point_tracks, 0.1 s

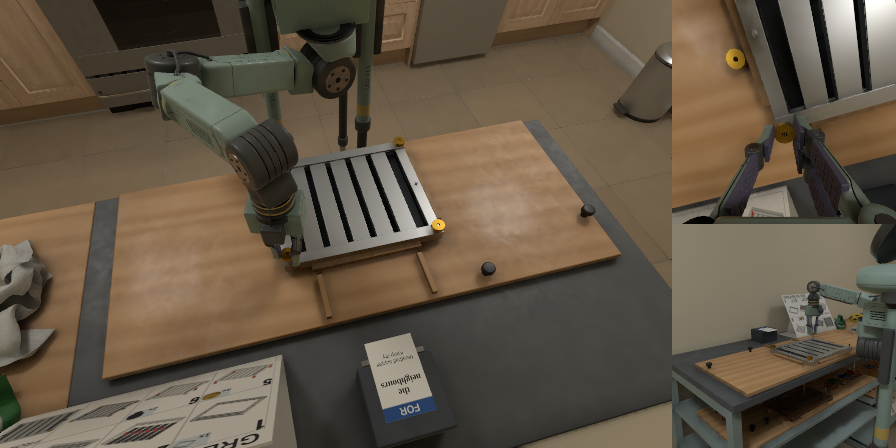R -90 48 680, 1 55 83, 100 5 -5, 23. Base. Camera 1556, -1 -55 -84
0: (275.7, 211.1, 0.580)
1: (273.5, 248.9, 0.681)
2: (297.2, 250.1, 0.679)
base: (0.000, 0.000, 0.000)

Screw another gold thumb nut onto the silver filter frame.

0: (276.0, 212.2, 0.585)
1: (275.8, 250.9, 0.685)
2: (295.3, 249.4, 0.686)
